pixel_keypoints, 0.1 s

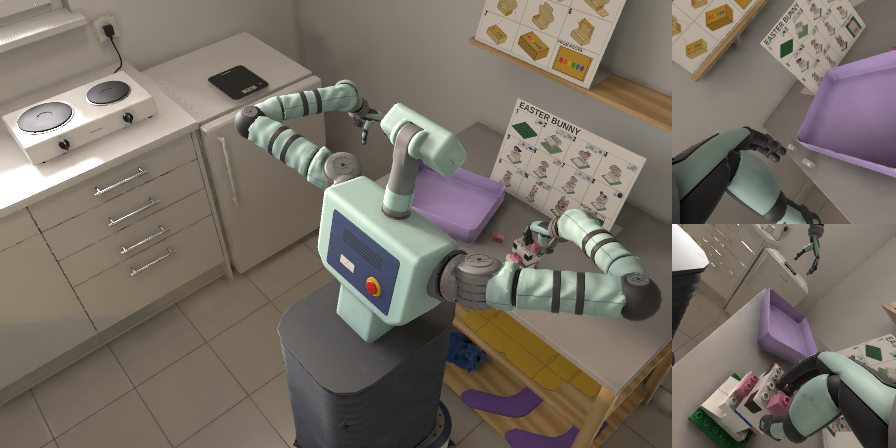R 537 63 1579, 4 68 73, -40 -66 64, 33, tips 13 17 104, 18 62 106, 4 63 106. L 125 -273 1829, 5 72 70, -88 36 -32, 72, tips 13 3 104, 17 -81 105, 3 -82 106. Base. Camera 1298, -5 -72 -70

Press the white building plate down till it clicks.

R704488501703545499688522502t500500500i500503501m500503500 L539320500525377499552361501t500500500i501500501m500501500 B500500500
